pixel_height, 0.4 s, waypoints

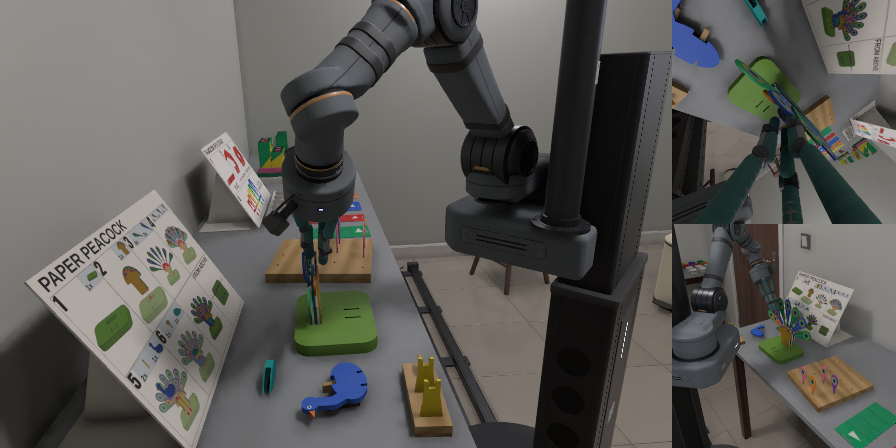R -42 287 711, -7 83 55, -100 -4 -7, 14. Base. Camera 476, -1 32 95, 100 4 0

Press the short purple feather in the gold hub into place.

R319245202499496505500 B500500500
